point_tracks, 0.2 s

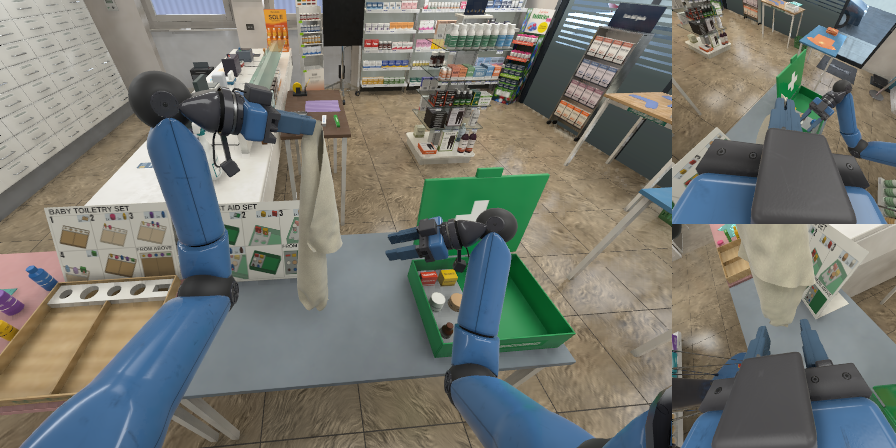R 141 56 665, -84 23 49, 24 -66 71, 45. L -54 -182 497, 82 -7 57, 50 59 -63, 2. Base. Camera 1649, 0 -73 -68
0: (442.6, 235.6, 0.606)
1: (391.0, 255.5, 0.642)
2: (393.2, 236.3, 0.688)
10: (238.8, 113.6, 0.428)
11: (308.0, 126.5, 0.490)
12: (302.9, 122.1, 0.504)
base: (0.000, 0.000, 0.000)

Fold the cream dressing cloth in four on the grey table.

0: (442.5, 236.5, 0.603)
1: (390.6, 255.1, 0.642)
2: (393.1, 237.4, 0.684)
10: (239.5, 114.5, 0.426)
11: (308.2, 126.0, 0.490)
12: (302.8, 121.9, 0.503)
